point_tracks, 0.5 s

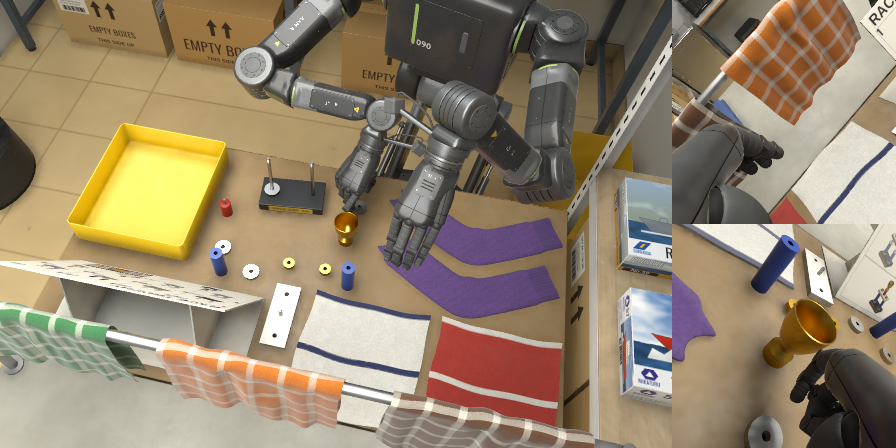R 54 -52 1391, -1 53 85, -57 69 -44, 31, tips 16 16 107, 16 79 107, 7 44 74, -10 40 66, -21 39 59. L 118 10 982, -1 54 84, 50 -73 47, 96, tips 15 12 123, 21 -106 124, 4 -106 125, -13 -107 122, -28 -104 102. Base. Camera 1173, 1 -54 -84
0: (360.8, 169.1, 1.289)
1: (364.2, 193.2, 1.402)
2: (352.2, 207.8, 1.380)
3: (0.016, 0.016, 0.107)
4: (0.016, 0.079, 0.107)
5: (0.007, 0.044, 0.074)
6: (-0.010, 0.040, 0.066)
7: (-0.021, 0.039, 0.059)
10: (415.7, 186.0, 0.881)
11: (421.9, 204.0, 1.009)
12: (390.9, 255.8, 0.955)
13: (0.015, 0.012, 0.123)
14: (0.021, -0.106, 0.124)
15: (0.004, -0.106, 0.125)
16: (-0.013, -0.107, 0.122)
17: (-0.028, -0.104, 0.102)
base: (0.000, 0.000, 0.000)

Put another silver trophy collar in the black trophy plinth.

0: (360.6, 171.7, 1.298)
1: (364.0, 195.5, 1.411)
2: (352.0, 210.0, 1.389)
3: (0.016, 0.015, 0.107)
4: (0.016, 0.079, 0.108)
5: (0.007, 0.044, 0.073)
6: (-0.010, 0.040, 0.065)
7: (-0.021, 0.039, 0.060)
10: (415.7, 186.2, 0.881)
11: (422.0, 204.1, 1.009)
12: (391.0, 256.0, 0.955)
